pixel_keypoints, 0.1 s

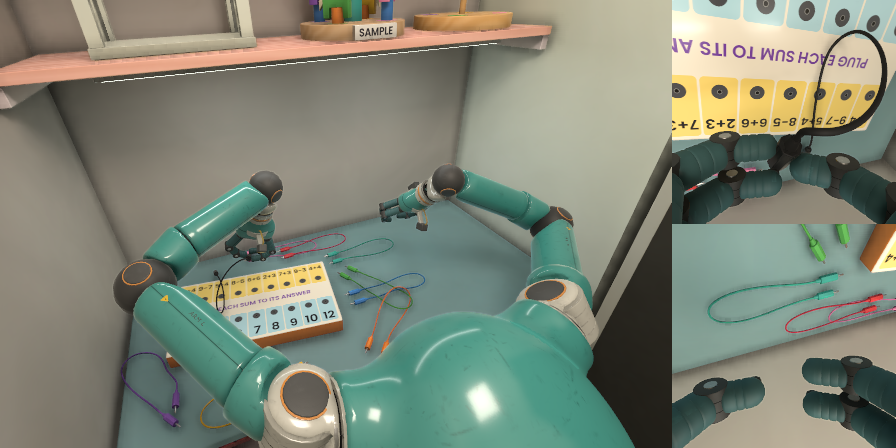R 159 -20 999, -41 34 85, -90 1 -44, 22, tips 0 -20 129, 12 19 131, -12 19 131. L -225 85 905, -32 70 64, -91 -3 -42, 5, tips 0 12 129, 12 -12 132, -12 -8 129. Base. Camera 716, -4 -84 -54

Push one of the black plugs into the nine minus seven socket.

R580463500560488498550488502t500501499i500500500m500500500 L418496521403541521410543515t500495497i500506497m500501500
